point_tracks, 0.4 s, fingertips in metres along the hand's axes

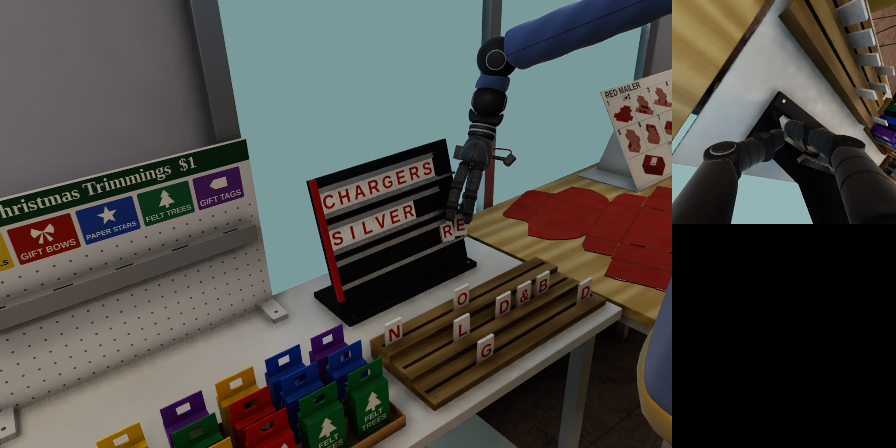R 290 -22 1209, -22 97 5, -36 -3 -93, 22, tips 0 -9 175, 15 10 175, -15 62 178. Camera 627, -9 -90 -43
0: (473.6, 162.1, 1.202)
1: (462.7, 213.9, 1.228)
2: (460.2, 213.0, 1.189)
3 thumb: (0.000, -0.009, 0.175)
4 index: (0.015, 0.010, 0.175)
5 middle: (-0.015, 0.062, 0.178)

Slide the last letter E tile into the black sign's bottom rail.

0: (473.7, 162.2, 1.202)
1: (462.8, 214.0, 1.230)
2: (460.2, 213.1, 1.187)
3 thumb: (0.000, -0.011, 0.177)
4 index: (0.015, 0.019, 0.174)
